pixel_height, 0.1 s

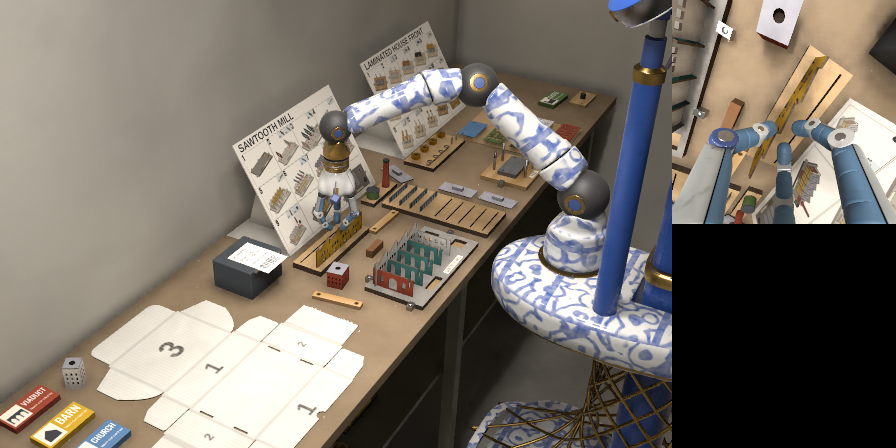R -10 1105 1775, 0 100 0, -85 0 52, 22, tips 0 -18 146, 16 9 147, -17 10 146. Base. Camera 1180, -1 53 85, 100 1 0

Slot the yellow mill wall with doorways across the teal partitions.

R336228058500500500493t500505500i496498500m504498500 B500500500
